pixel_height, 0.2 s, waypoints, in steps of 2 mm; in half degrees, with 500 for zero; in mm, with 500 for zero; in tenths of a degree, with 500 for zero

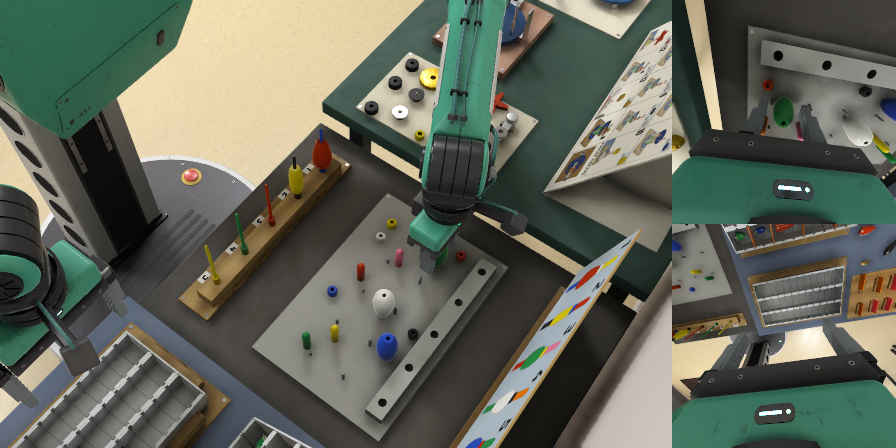R -273 734 311, 0 100 0, -61 0 -79, 110. L 133 1005 574, 0 100 0, -61 0 -79, 47. Base. Camera 1797, -1 85 53, 100 2 0

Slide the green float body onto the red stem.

R071348532500500500500 L437251395500500500500 B500500500
